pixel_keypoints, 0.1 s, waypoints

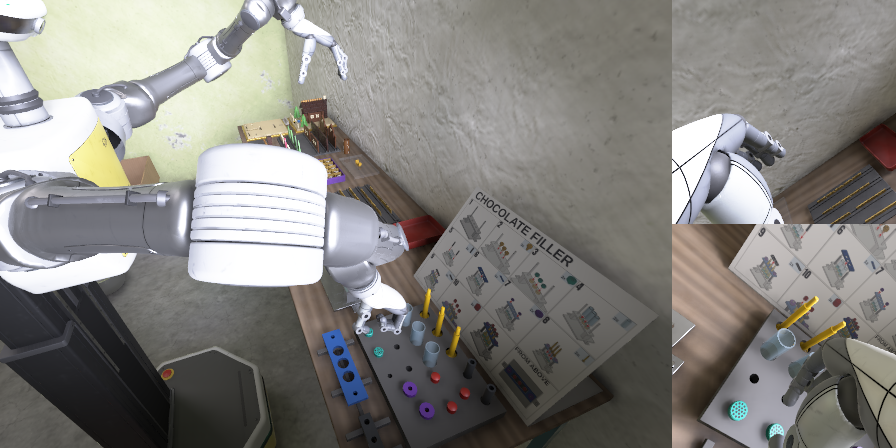R 86 231 716, -16 88 45, 95 2 31, 18, tips 16 27 122, 18 75 124, 6 47 80, -11 43 71. L -37 -412 926, 4 80 60, -94 23 -25, 104, tips 9 10 133, 25 -112 135, 6 -113 135, -11 -113 131. Base. Camera 697, -4 -80 -60

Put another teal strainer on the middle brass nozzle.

R555614496535679498548677495t500500499m500500500r500500500 L483207500 B500500500
